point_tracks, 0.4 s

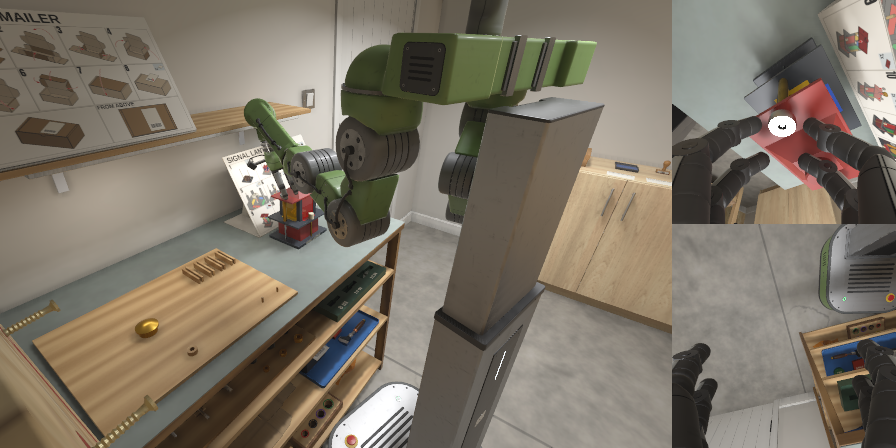R 509 -30 1232, -3 88 47, -76 29 -58, 126, tips 18 -74 147, 18 74 147, -18 74 147, -18 -74 147. L -155 -110 1120, 25 80 54, -33 -46 83, 36, tips 19 24 147, 18 -28 147, -18 -21 146, -18 22 146. Base. Camera 635, 3 -88 -48
0: (484.7, 183.4, 1.175)
1: (487.1, 209.2, 1.275)
2: (466.0, 220.5, 1.190)
3: (0.018, -0.074, 0.147)
4: (0.018, 0.074, 0.147)
5: (-0.018, 0.074, 0.147)
6: (-0.018, -0.074, 0.147)
10: (275.0, 155.8, 1.055)
11: (285.7, 186.2, 1.143)
12: (289.4, 192.6, 1.097)
13: (0.019, 0.024, 0.147)
14: (0.018, -0.028, 0.147)
15: (-0.018, -0.021, 0.146)
16: (-0.018, 0.022, 0.146)
base: (0.000, 0.000, 0.000)

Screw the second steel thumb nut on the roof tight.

0: (484.8, 183.4, 1.175)
1: (487.1, 209.2, 1.275)
2: (466.1, 220.6, 1.189)
10: (278.2, 157.0, 1.043)
11: (277.8, 186.9, 1.134)
12: (292.0, 189.3, 1.120)
14: (0.018, -0.024, 0.146)
15: (-0.018, -0.023, 0.146)
16: (-0.018, 0.023, 0.146)
